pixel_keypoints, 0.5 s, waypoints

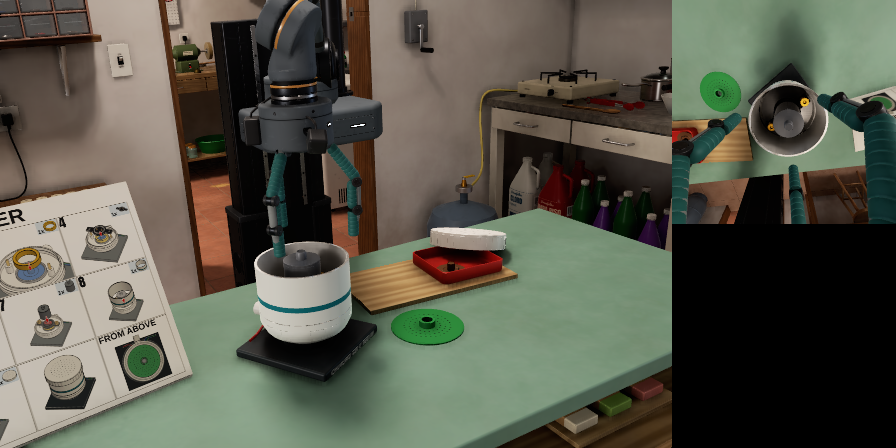R -44 20 919, 6 94 33, -46 32 -83, 125. Camera 499, -6 -94 -33

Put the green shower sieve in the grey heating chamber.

R540368510533475488554501534
